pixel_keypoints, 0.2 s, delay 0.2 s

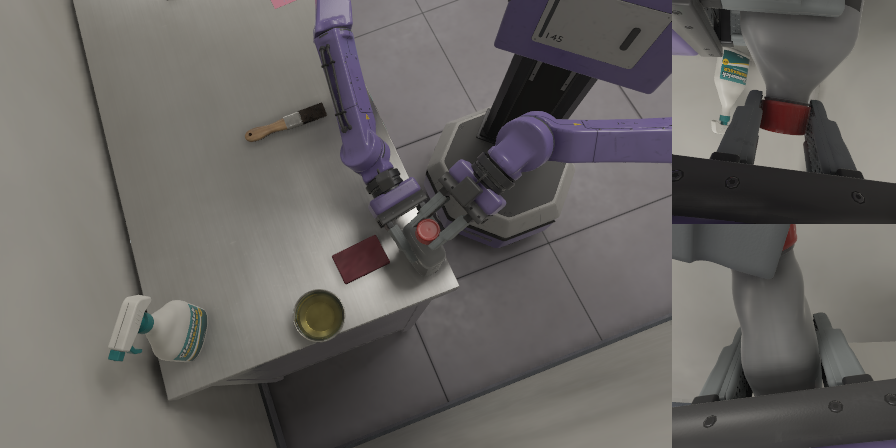R 163 43 863, 52 84 -13, -85 51 -9, 51. L 152 13 785, -66 65 37, 59 76 -29, 38. Camera 927, -8 -31 -95

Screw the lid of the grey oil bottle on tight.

R553453502602521501574546502 L660476480593531502587489499
